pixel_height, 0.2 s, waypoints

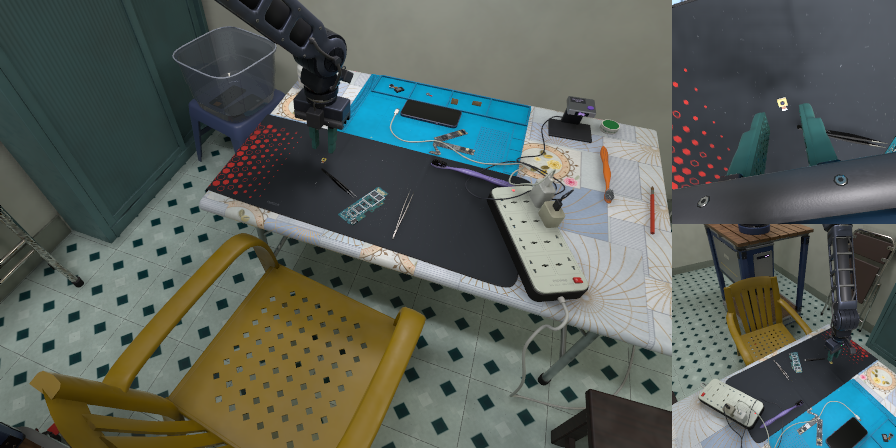R -37 614 741, 0 100 0, 92 0 -40, 30. Camera 666, -1 77 64, 100 1 0

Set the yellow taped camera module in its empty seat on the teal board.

R323149034500497500489
